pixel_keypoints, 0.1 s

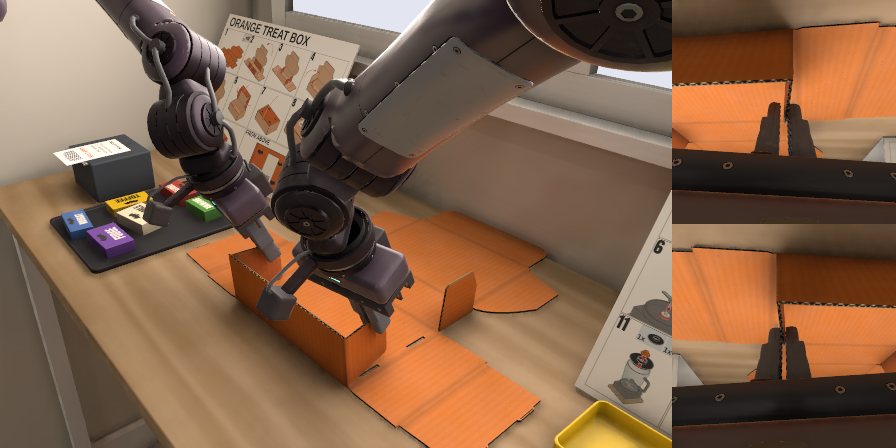R 43 104 666, 29 64 71, -76 -29 58, 4. L -91 33 807, 37 69 62, -52 -41 75, 7. Base. Camera 471, 0 -88 -47

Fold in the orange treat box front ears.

R509538497565661469523622513 L387432498416514518442542489 B500500500
